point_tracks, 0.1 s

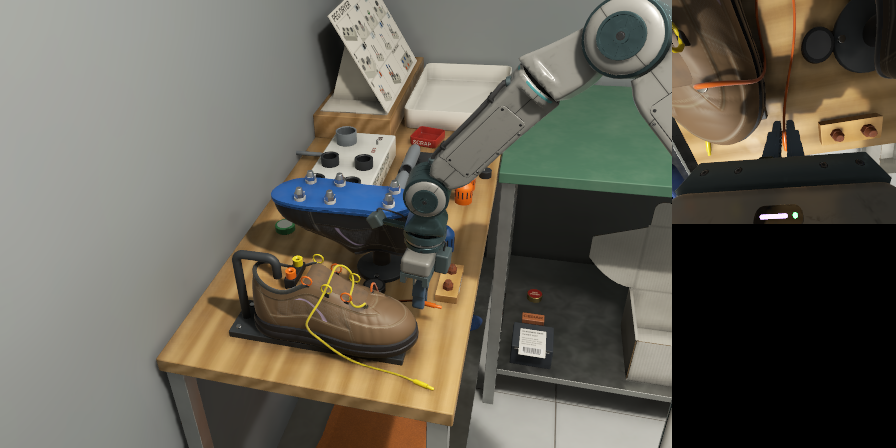R 147 131 1126, 1 83 56, 37 -52 77, 6. Camera 786, -6 -83 -55
0: (423.1, 242.3, 1.059)
1: (416.8, 302.5, 1.116)
2: (420.9, 293.3, 1.136)

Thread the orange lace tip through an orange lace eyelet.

0: (419.8, 224.5, 1.044)
1: (409.5, 284.2, 1.106)
2: (415.3, 278.3, 1.119)
